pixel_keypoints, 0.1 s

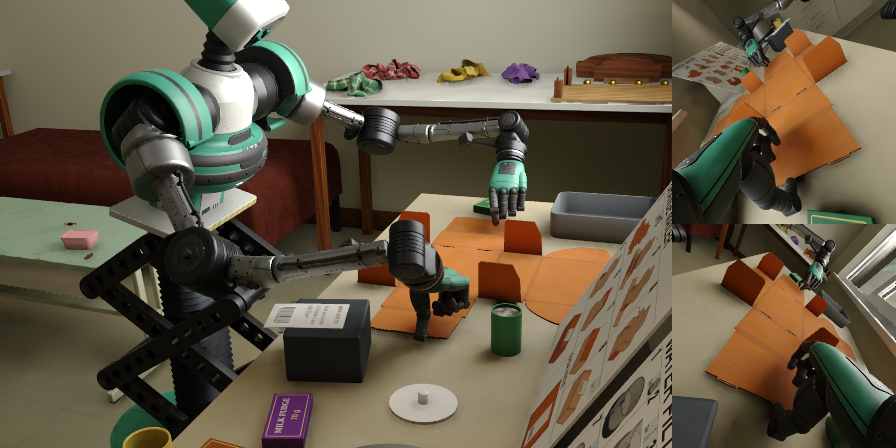R 154 162 1192, 11 90 43, 47 -43 77, 34, tips 16 12 109, 16 79 107, 6 43 75, -10 40 66, -21 39 60. L 344 2 1604, 2 97 23, 32 -22 92, 34, tips 17 -12 109, 16 -79 107, 6 -43 75, -10 -40 66, -21 -39 60. Base. Camera 1311, -6 -94 -34

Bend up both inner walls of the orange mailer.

R592534502592643507602624497t500506497i500500500m500500499r500500500l500500500 L661405492660488487657493496t499495498i500500500m500499500r500500500l499500500 B500500500
